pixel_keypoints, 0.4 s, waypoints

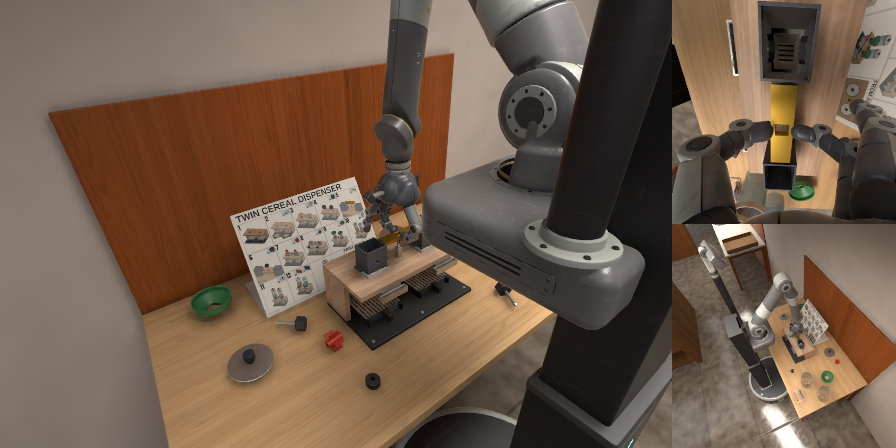R 162 30 901, 9 88 47, -54 -35 76, 21, tips 0 -25 157, 30 94 176, 0 19 159, -30 95 176. Base. Camera 678, -8 -87 -48

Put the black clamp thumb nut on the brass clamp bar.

R560469515564533522557527510t500514493i500501500m500476486r500500500 B500500500
